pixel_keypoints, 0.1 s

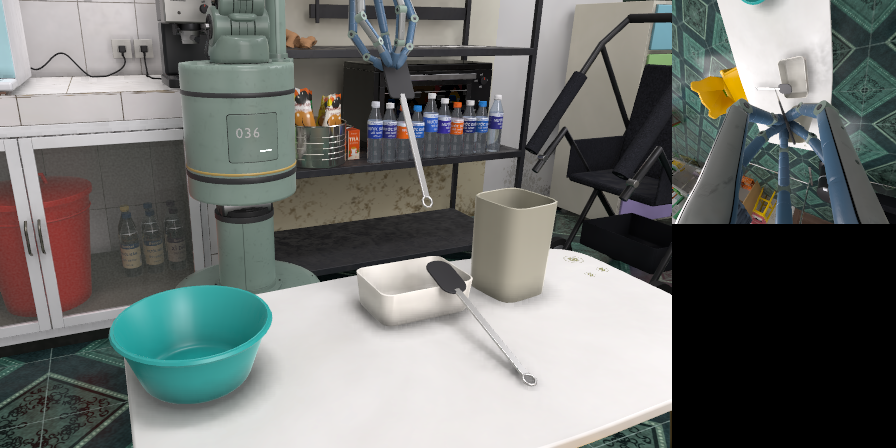R 91 -263 903, 20 98 -4, 68 -11 73, 4, tips 0 -6 187, 10 -3 190, 7 9 190, -4 6 191, 0 0 187. Camera 972, 1 -94 -33

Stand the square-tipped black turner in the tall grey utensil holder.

R565140513564234487595244539t500533479i447517461m468455462r535452456l548515463
